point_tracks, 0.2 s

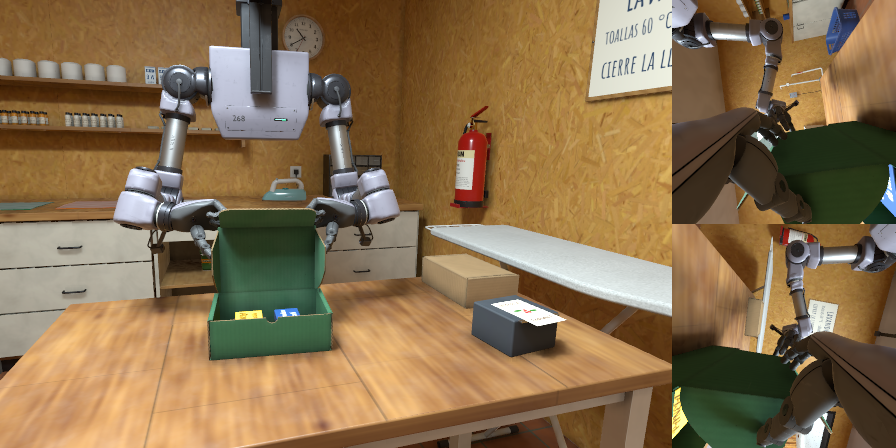R -219 38 861, 73 48 -48, 67 -40 63, 88, tips 15 -6 124, 25 97 126, 5 97 125, -11 40 66, -27 38 59. L -71 34 892, -46 51 -72, 88 37 -30, 88, tips 15 7 124, 25 -96 125, 5 -97 125, -11 -40 66, -27 -37 59. Base. Camera 380, 2 -98 -17
0: (197.9, 214.2, 0.919)
1: (208.6, 252.7, 0.828)
2: (251.1, 230.8, 0.895)
3: (0.015, -0.006, 0.124)
4: (0.025, 0.097, 0.126)
5: (0.005, 0.097, 0.125)
6: (-0.011, 0.040, 0.066)
7: (-0.027, 0.038, 0.059)
10: (328.4, 211.6, 0.979)
11: (324.0, 248.3, 0.876)
12: (281.5, 229.6, 0.909)
13: (0.015, 0.007, 0.124)
14: (0.025, -0.096, 0.125)
15: (0.005, -0.097, 0.125)
16: (-0.011, -0.040, 0.066)
17: (-0.027, -0.037, 0.059)
base: (0.000, 0.000, 0.000)

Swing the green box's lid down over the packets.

0: (201.0, 214.1, 0.915)
1: (213.3, 253.3, 0.828)
2: (254.0, 231.4, 0.892)
3: (0.015, -0.002, 0.125)
6: (-0.012, 0.040, 0.065)
10: (325.5, 211.7, 0.973)
11: (317.4, 248.1, 0.873)
12: (280.8, 231.4, 0.901)
13: (0.014, 0.001, 0.125)
16: (-0.012, -0.040, 0.065)
17: (-0.027, -0.037, 0.058)
